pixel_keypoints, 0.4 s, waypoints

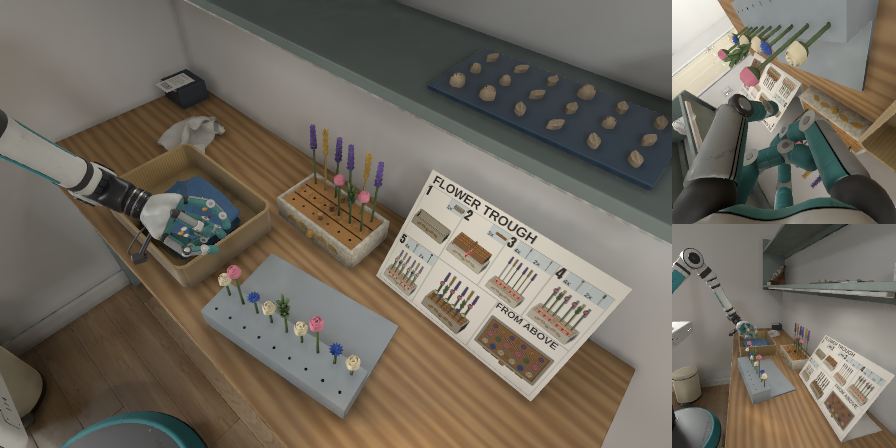R -248 30 831, 87 43 23, 19 -74 64, 43, tips 0 -25 147, -11 3 116, 19 26 146, -19 26 147, 21 7 90. Base. Camera 847, 2 -65 -76

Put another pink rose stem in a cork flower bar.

R313515467361578458377537464t500499500i498501496m500500500r500500500l499500503 B500500500
